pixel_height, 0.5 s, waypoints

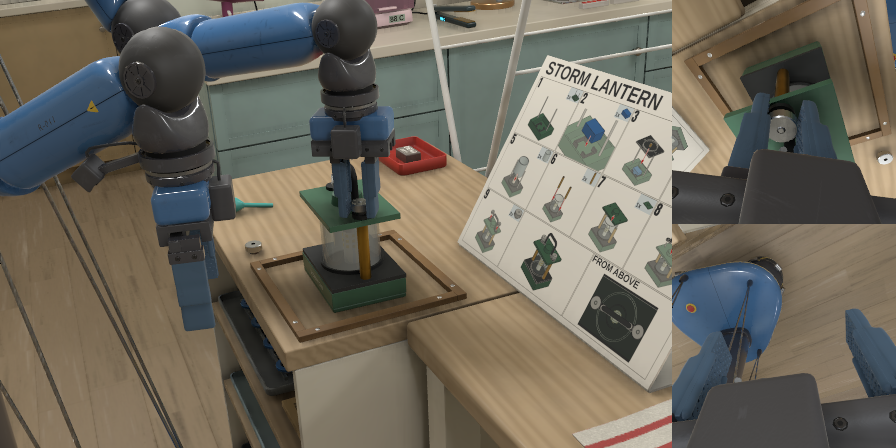R -165 379 720, 1 100 0, 10 0 -99, 94. L -2 396 955, 1 100 0, -97 1 24, 24. Base. Camera 539, -3 40 92, 100 8 0

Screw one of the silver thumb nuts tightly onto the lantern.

R200290160 L355205142500534500491 B500500500
